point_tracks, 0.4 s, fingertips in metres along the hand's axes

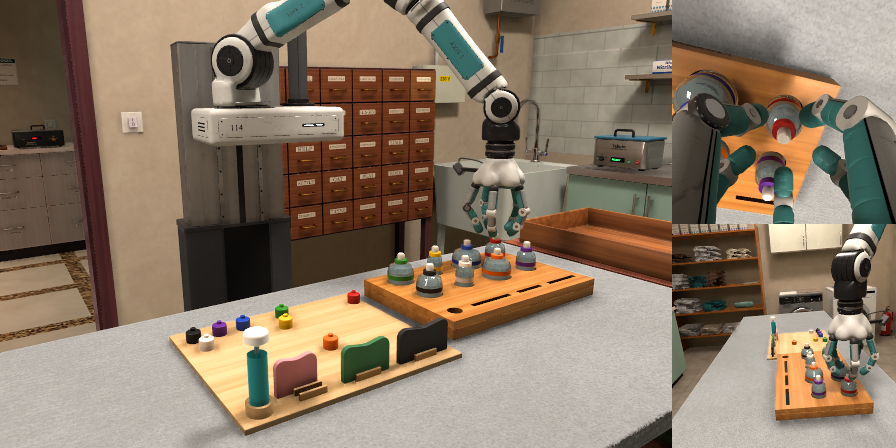R 343 6 1168, 2 97 22, 99 2 -15, 52, tips 0 -34 147, 32 -10 147, 20 28 147, -20 27 147, -32 -10 147. Base. Camera 382, -1 -97 -23
0: (498.0, 170.1, 1.141)
1: (477.8, 225.5, 1.174)
2: (512.6, 226.1, 1.163)
3 thumb: (0.000, -0.034, 0.147)
4 index: (0.032, -0.010, 0.147)
5 middle: (0.020, 0.028, 0.147)
6 ring: (-0.020, 0.027, 0.147)
7 little: (-0.032, -0.010, 0.147)
base: (0.000, 0.000, 0.000)

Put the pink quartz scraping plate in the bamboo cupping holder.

0: (498.6, 167.7, 1.139)
1: (478.2, 223.2, 1.172)
2: (513.1, 223.9, 1.161)
3 thumb: (0.000, -0.035, 0.147)
4 index: (0.033, -0.011, 0.147)
5 middle: (0.021, 0.028, 0.146)
7 little: (-0.032, -0.011, 0.147)
